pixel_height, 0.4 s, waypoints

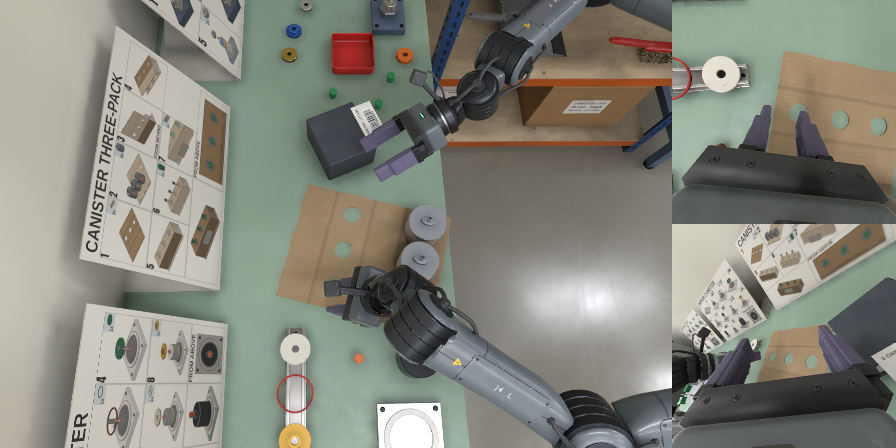R 92 787 397, -84 36 -40, -18 52 84, 92. L 27 894 157, -47 87 12, 25 0 97, 37. Base. Camera 954, 2 95 32, 100 -3 0

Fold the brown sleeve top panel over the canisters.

R372155169461520481500 L338297060 B500500500
